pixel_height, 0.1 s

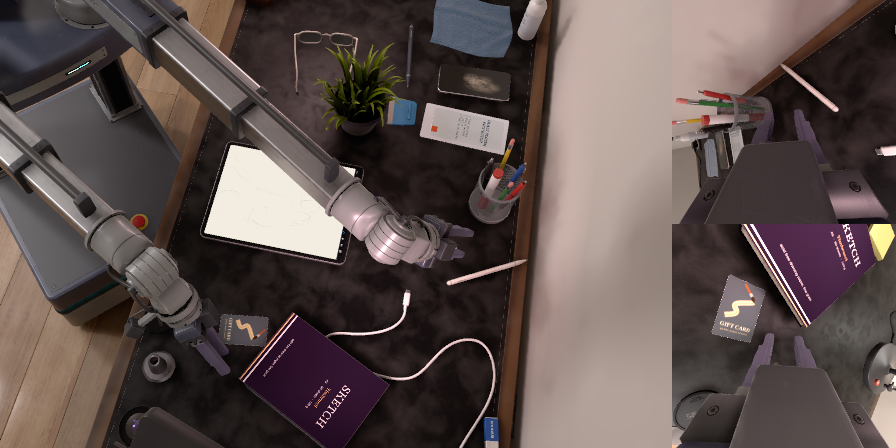R -143 1233 310, 36 87 -32, 16 -40 -90, 30. L 276 1196 517, 63 72 30, -34 60 -73, 30. Camera 1274, 4 91 42, 100 -4 0

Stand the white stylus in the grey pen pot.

R221358041 L459249066486488503500
